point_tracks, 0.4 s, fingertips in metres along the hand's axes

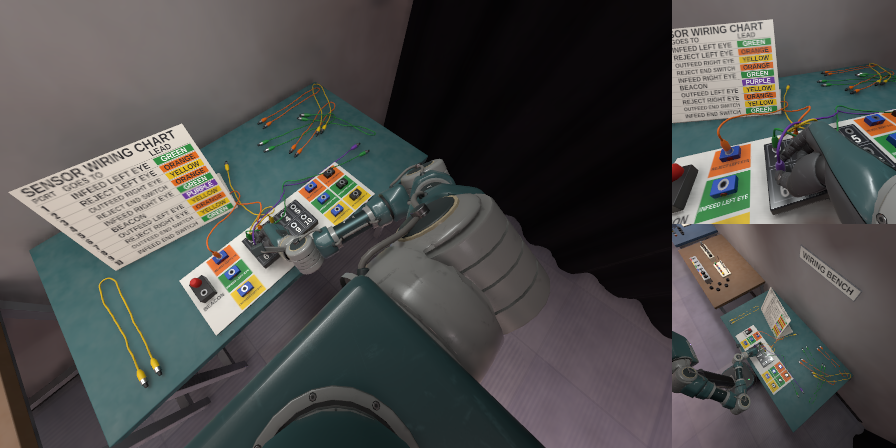R -231 71 684, -63 48 62, -25 -87 42, 2, tips 12 35 124, 16 59 126, 7 45 62, -10 44 56, -22 42 51. Base. Head -44 64. Camera 720, 0 -44 -90
0: (277.4, 228.1, 0.610)
1: (259.2, 249.7, 0.680)
2: (258.4, 243.2, 0.689)
3 thumb: (0.012, 0.035, 0.124)
4 index: (0.016, 0.059, 0.126)
5 middle: (0.007, 0.045, 0.062)
6 ring: (-0.010, 0.044, 0.056)
7 little: (-0.022, 0.042, 0.051)
base: (0.000, 0.000, 0.000)
head: (-0.770, 1.115)

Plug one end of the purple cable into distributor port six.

0: (277.5, 228.2, 0.612)
1: (259.4, 249.5, 0.682)
2: (258.7, 243.5, 0.690)
3 thumb: (0.016, 0.059, 0.115)
4 index: (0.020, 0.035, 0.116)
5 middle: (0.006, 0.045, 0.063)
6 ring: (-0.011, 0.044, 0.055)
head: (-0.769, 1.114)
